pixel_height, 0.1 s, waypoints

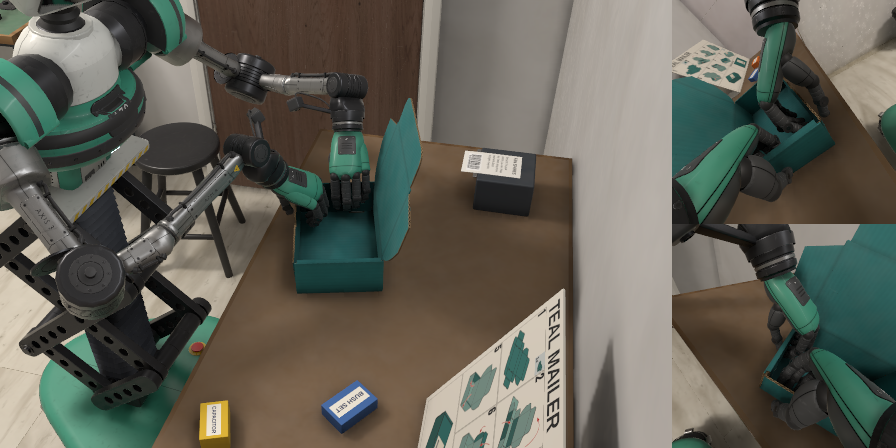R -88 824 1071, -14 95 29, 99 11 13, 22, tips 15 29 124, 21 66 125, 4 66 125, -12 66 122, -27 68 109. L -8 832 1110, -1 100 0, 0 0 100, 4, tips 15 -42 121, 21 -61 125, 3 -61 124, -13 -61 121, -27 -62 109. Base. Camera 861, -1 63 78, 100 2 0

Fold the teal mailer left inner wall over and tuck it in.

R299208026500502500499t500500500i500500500m500500500r500500500l500500500 L340200026501500500497t502480491i499518493m501509496r500502499l500499501 B500500500
